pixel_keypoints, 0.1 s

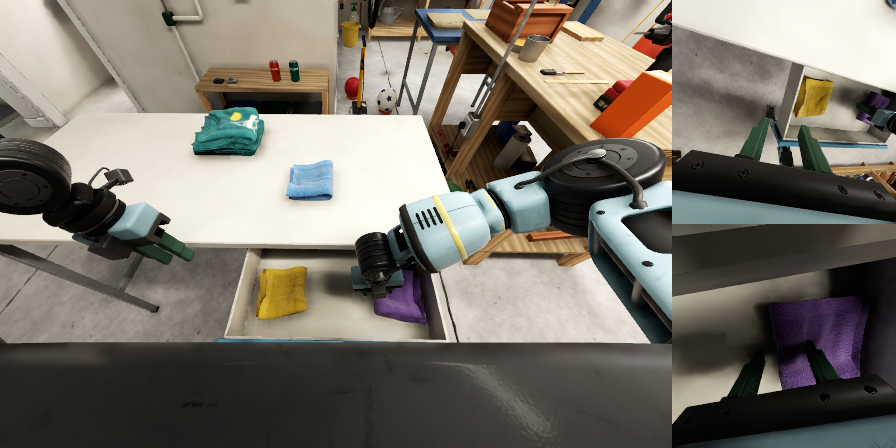R 110 175 596, 17 55 82, 98 -12 -12, 55. L -302 60 422, 26 55 79, 97 -15 -21, 41. Base. Head 0 55. Camera 1303, 0 -57 -82

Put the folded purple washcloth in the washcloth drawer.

R541568473526596477555594478 L272492501
